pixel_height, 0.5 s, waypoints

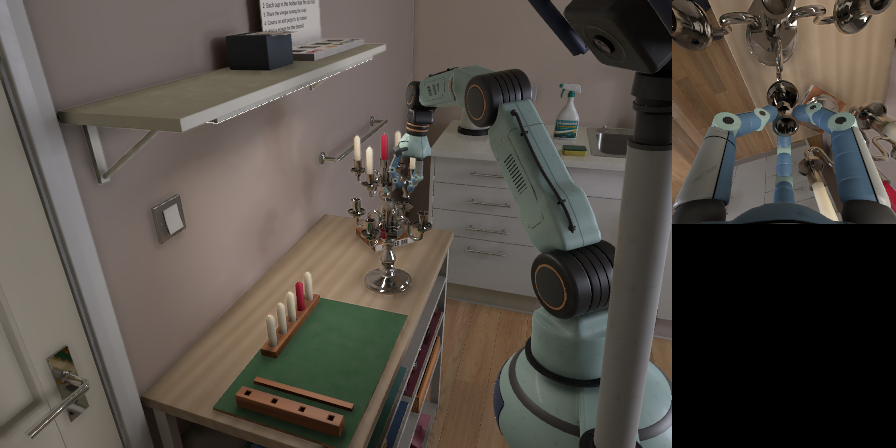R 183 507 1298, -14 99 -1, -37 -5 93, 22, tips 0 -17 146, 17 10 146, -18 11 146. Base. Camera 775, -2 43 90, 100 4 0

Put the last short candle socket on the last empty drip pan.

R405185260500500500485t500513494i485492492m516489491 B500500500
